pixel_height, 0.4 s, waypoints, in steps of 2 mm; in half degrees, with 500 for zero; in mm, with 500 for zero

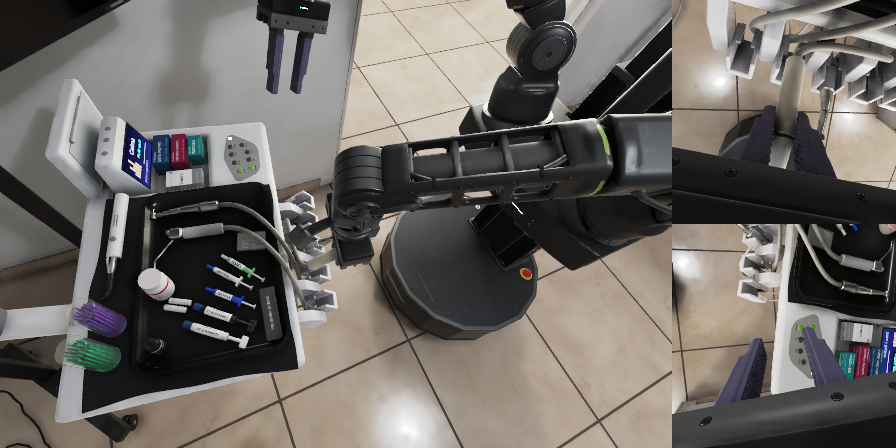R -57 410 519, -15 92 -36, -80 -33 -51, 40. L 62 556 250, 1 99 11, -24 -10 97, 20. Camera 1364, 8 87 49, 100 -10 0

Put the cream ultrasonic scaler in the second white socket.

R284084477 L340253397499499499487
